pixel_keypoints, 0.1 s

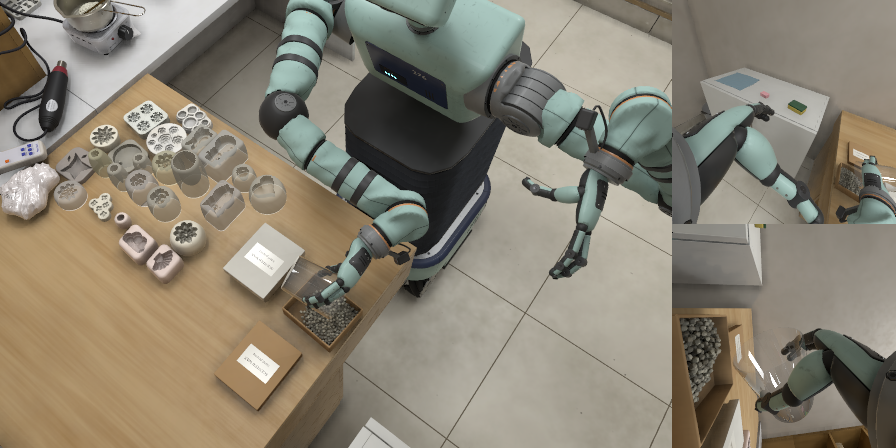R -34 113 982, -80 37 48, -23 55 -80, 67, tips 13 -2 104, 18 78 105, 3 78 105. L 284 7 797, -77 34 54, -16 -92 36, 81, tips 13 31 89, 18 -110 90, 3 -111 91. Camera 1031, -1 -47 -88

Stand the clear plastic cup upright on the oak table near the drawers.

R532549491489572495475609508t501528499i499483500m500491499 L760472500670471512683564500t500501500i500500500m500500500
